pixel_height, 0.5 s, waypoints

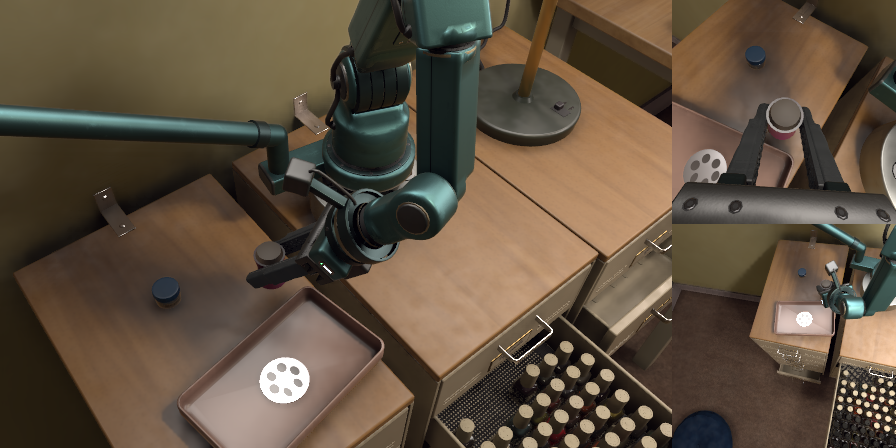R -71 581 431, -64 72 27, 38 0 92, 32. Camera 646, 1 77 64, 100 -1 0

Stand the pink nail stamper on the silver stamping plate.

R272313063500467500468
